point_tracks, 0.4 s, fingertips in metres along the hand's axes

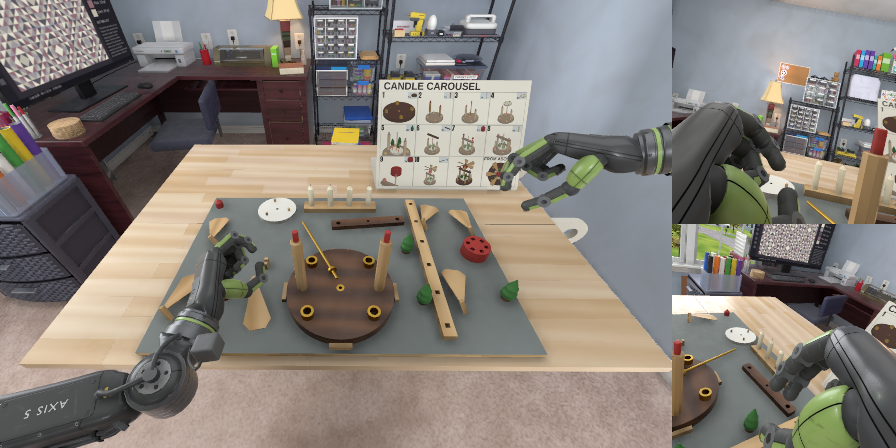R 285 -48 447, -55 64 54, -59 -75 29, 27, tips 15 26 124, 24 68 125, 7 68 126, -10 40 66, -22 39 59. L -133 56 507, 60 -22 77, 45 89 -10, 7, tips 18 -31 107, 18 -63 108, 6 -44 74, -10 -40 66, -22 -40 59. Base. Head 0 42. Camera 502, 0 -74 -67
0: (599.2, 128.9, 0.383)
1: (530.5, 203.0, 0.441)
2: (507.2, 181.4, 0.454)
3 thumb: (0.015, 0.026, 0.124)
4 index: (0.024, 0.068, 0.125)
5 middle: (0.007, 0.068, 0.126)
6 ring: (-0.010, 0.040, 0.066)
7 little: (-0.022, 0.039, 0.059)
10: (192.4, 280.7, 0.415)
11: (262.6, 261.9, 0.506)
12: (256.0, 248.1, 0.509)
13 thumb: (0.018, -0.031, 0.107)
14 index: (0.018, -0.063, 0.108)
15 middle: (0.006, -0.044, 0.074)
16 ring: (-0.010, -0.040, 0.066)
17 little: (-0.022, -0.040, 0.059)
base: (0.000, 0.000, 0.000)
head: (0.002, 0.730)

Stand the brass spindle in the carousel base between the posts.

0: (599.2, 128.8, 0.382)
1: (530.4, 202.8, 0.441)
2: (507.3, 181.5, 0.454)
4 index: (0.024, 0.067, 0.125)
6 ring: (-0.010, 0.040, 0.065)
7 little: (-0.021, 0.039, 0.059)
10: (188.8, 253.3, 0.431)
11: (258.7, 254.2, 0.520)
12: (256.6, 239.5, 0.523)
13 thumb: (0.018, -0.031, 0.106)
17 little: (-0.021, -0.040, 0.058)
